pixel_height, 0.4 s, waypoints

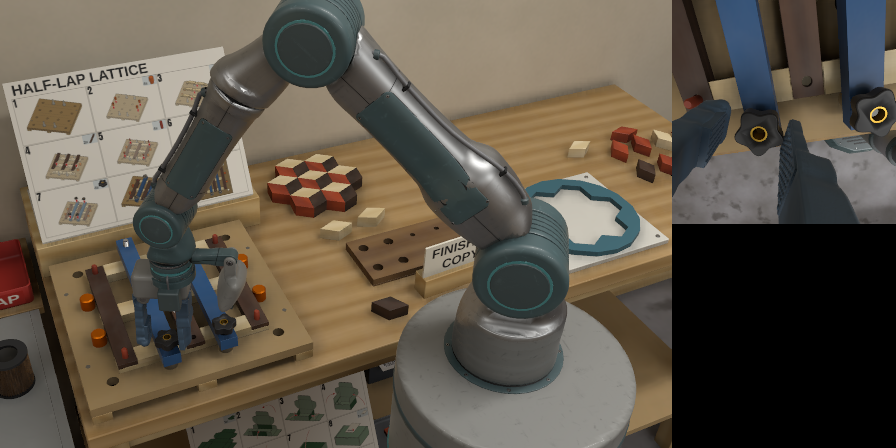R -228 979 976, 0 100 0, 100 0 -3, 47. Base. Camera 1077, 1 60 80, 100 -2 0

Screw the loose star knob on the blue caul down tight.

R176330098500401500484 B500501500
